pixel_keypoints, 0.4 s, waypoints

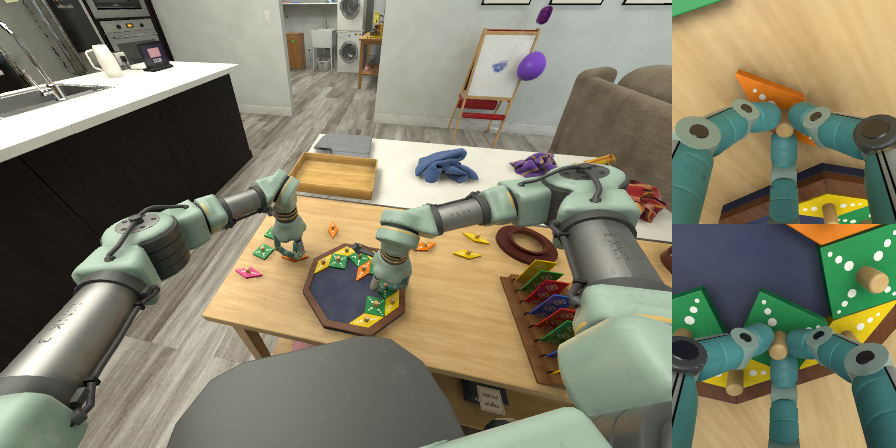R 138 162 628, 7 64 77, 85 -45 29, 7, tips 0 -16 146, 7 5 146, -8 5 146. L -131 88 723, 0 73 69, 25 -66 70, 8, tips 0 12 146, 10 -5 147, -11 -6 146. Base. Head -12 43. Camera 586, 0 -73 -68

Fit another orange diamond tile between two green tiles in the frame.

R555550488547588492553582488t500505498i494495496m506497497 L452495491458535488455541497t500496498i495503498m506503497 B500500500
